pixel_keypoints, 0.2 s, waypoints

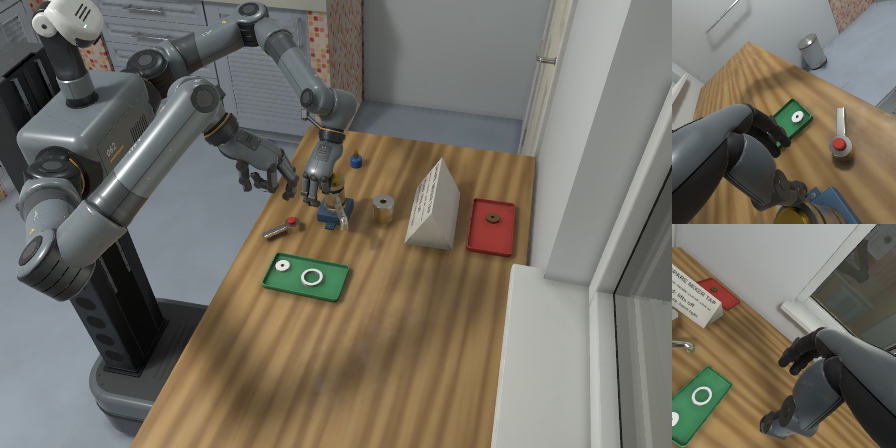R -130 -70 1112, 4 72 69, 97 13 -19, 64, tips 17 6 124, 27 86 125, 6 86 125, -13 40 67. L -44 -76 1453, 4 72 69, 40 -65 65, 46, tips 20 -14 124, 26 -79 125, 6 -75 125, -13 -41 58. Base. Camera 1077, -4 -72 -70

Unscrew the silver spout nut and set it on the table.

R427367502413440502457448502t500501500i500500500m500500500r500500499 L495388509506431512489461505t494511499i500492500m500490500r500501508 B501500497
